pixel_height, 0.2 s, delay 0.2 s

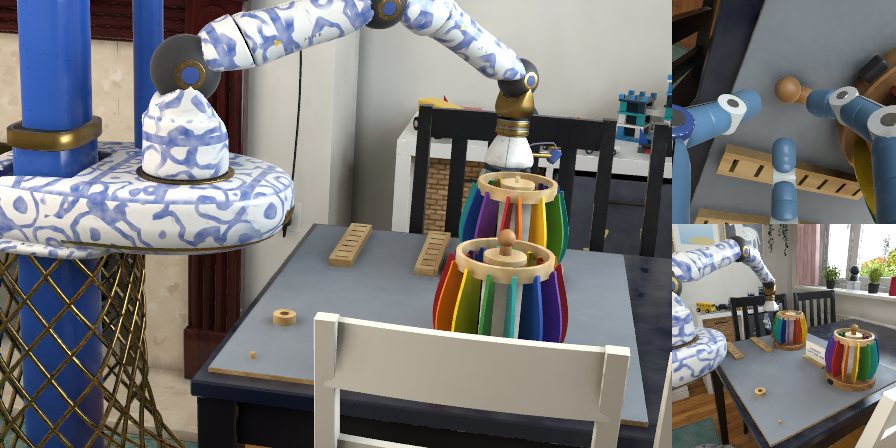R 331 569 1941, -4 99 -10, -27 -11 -96, 36, tips 0 -26 147, 22 13 147, -23 13 147. Base. Camera 640, 1 29 96, 100 -4 0

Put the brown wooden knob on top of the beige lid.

R501229044500500500501t500500500i500500500m500500500 B500500500
